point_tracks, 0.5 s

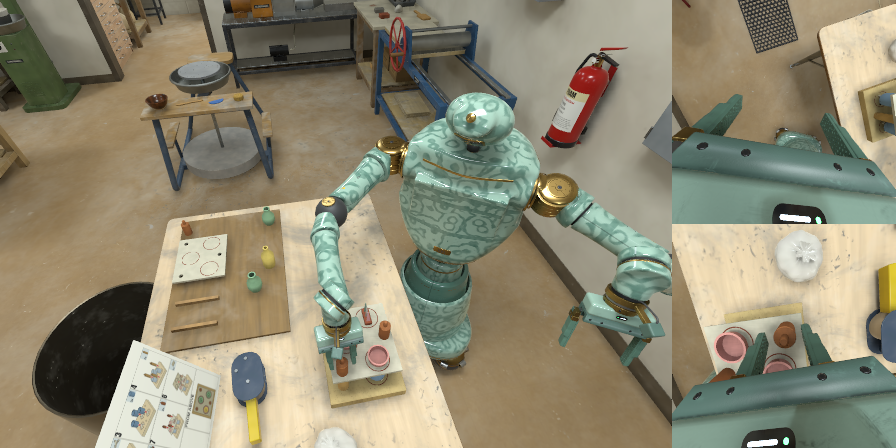R 16 349 894, 10 86 51, -97 20 -15, 47. L 559 271 759, -11 89 45, -93 -25 26, 110. Base. Camera 1828, -3 -70 -72
0: (336.7, 326.8, 0.834)
1: (353.8, 356.8, 0.899)
2: (328.4, 363.5, 0.889)
10: (619.8, 304.7, 0.705)
11: (560.2, 338.0, 0.776)
12: (627.7, 358.6, 0.742)
base: (0.000, 0.000, 0.000)

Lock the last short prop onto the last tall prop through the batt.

0: (335.8, 314.3, 0.793)
1: (353.8, 346.6, 0.859)
2: (327.1, 353.6, 0.849)
10: (619.7, 304.6, 0.705)
11: (560.1, 337.9, 0.776)
12: (627.6, 358.4, 0.743)
base: (0.000, 0.000, 0.001)
